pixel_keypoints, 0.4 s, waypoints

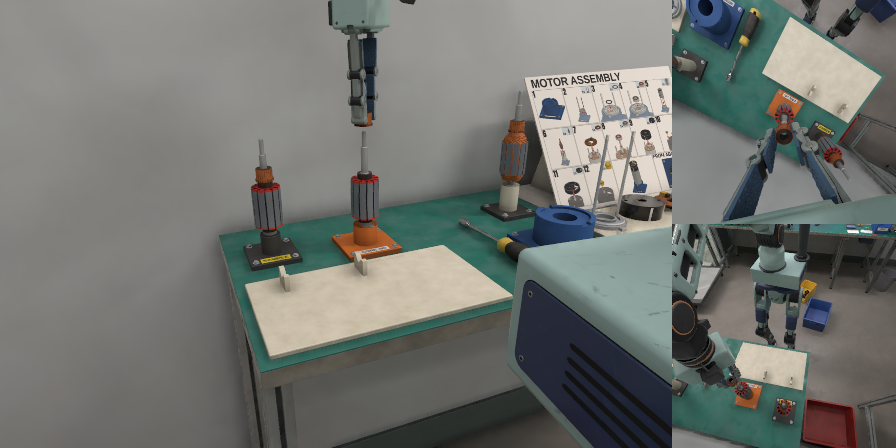R 46 -191 765, 4 92 39, -43 37 -82, 27. Base. Camera 362, -4 -92 -38

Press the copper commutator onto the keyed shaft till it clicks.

R525218504529333490524335519 B500500500
